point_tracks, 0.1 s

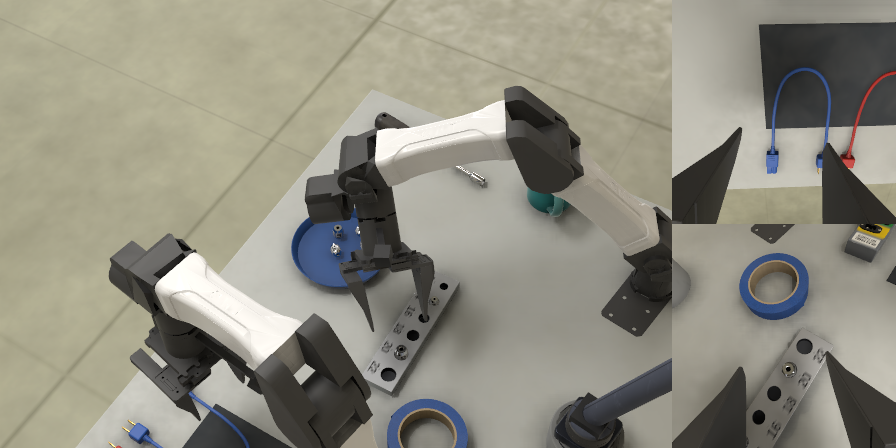R 88 134 1379, 17 97 19, -98 19 -9, 74. L -158 229 1299, 5 63 78, -71 57 -42, 75. Camera 1282, -6 -60 -80
0: (383.4, 235.6, 1.356)
1: (429.1, 310.3, 1.383)
2: (364.7, 323.5, 1.374)
10: (203.4, 346.5, 1.206)
11: (190.2, 417.1, 1.279)
12: (243.8, 371.5, 1.319)

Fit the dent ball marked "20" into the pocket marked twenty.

0: (382.8, 221.8, 1.349)
1: (427.9, 297.7, 1.376)
2: (362.7, 310.2, 1.367)
10: (203.5, 346.5, 1.206)
11: (190.2, 417.1, 1.280)
12: (243.9, 371.5, 1.319)
